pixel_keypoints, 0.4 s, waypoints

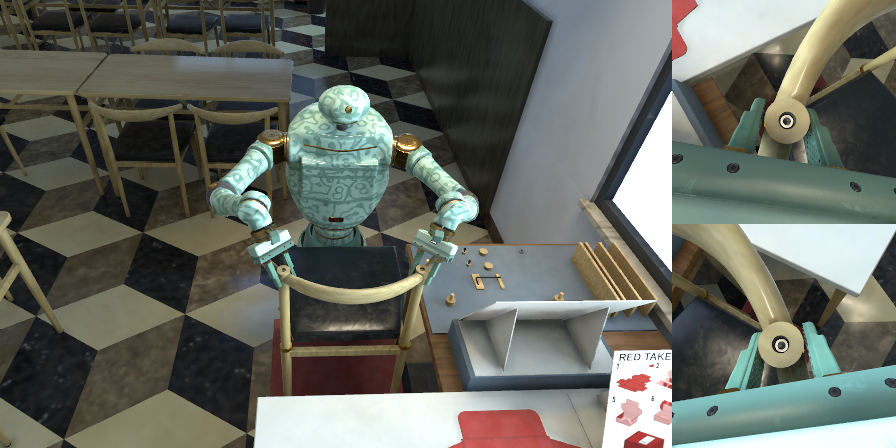R -139 147 1278, 37 91 22, -72 42 -56, 40. L 232 147 1305, -39 91 17, -79 -42 45, 40. Base. Camera 1976, 5 -76 -65

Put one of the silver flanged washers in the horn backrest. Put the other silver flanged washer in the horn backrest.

R431516497459565501437585494 L602516498571565501595584496 B500499500
